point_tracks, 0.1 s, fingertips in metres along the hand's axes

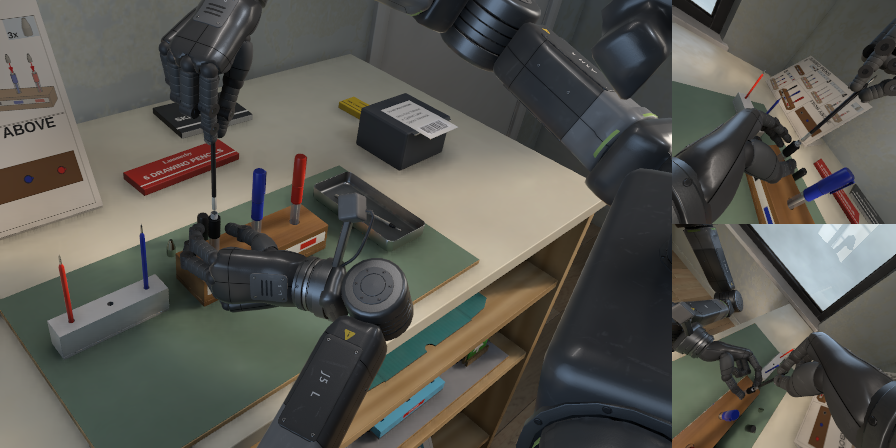R -130 -103 683, -14 82 55, -44 45 -78, 0, tips 15 40 125, 16 55 126, 7 44 68, -10 41 61, -21 39 55. L -143 12 766, -50 -39 77, 87 -21 45, 25, tips 14 -27 125, 23 -66 125, 6 -67 125, -10 -40 66, -21 -39 60. Base. Camera 1376, 12 -79 -60
0: (218.4, 14.7, 0.617)
1: (219.2, 124.0, 0.691)
2: (208.2, 130.1, 0.676)
3 thumb: (0.015, 0.040, 0.125)
4 index: (0.016, 0.055, 0.126)
5 middle: (0.007, 0.044, 0.068)
6 ring: (-0.010, 0.041, 0.061)
7 little: (-0.021, 0.039, 0.055)
10: (256.1, 279.1, 0.673)
11: (233.4, 228.9, 0.776)
12: (197.5, 237.1, 0.755)
13 thumb: (0.014, -0.027, 0.125)
14 index: (0.023, -0.066, 0.125)
15 middle: (0.006, -0.067, 0.125)
16 ring: (-0.010, -0.040, 0.066)
17 little: (-0.021, -0.039, 0.060)
base: (0.000, 0.000, 0.000)

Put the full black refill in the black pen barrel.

0: (218.3, 18.5, 0.618)
1: (219.1, 127.0, 0.693)
2: (208.1, 133.3, 0.677)
3 thumb: (0.017, 0.047, 0.123)
4 index: (0.017, 0.048, 0.124)
7 little: (-0.020, 0.039, 0.054)
10: (256.1, 279.1, 0.673)
11: (233.3, 229.0, 0.776)
12: (197.6, 237.2, 0.755)
13 thumb: (0.015, -0.026, 0.125)
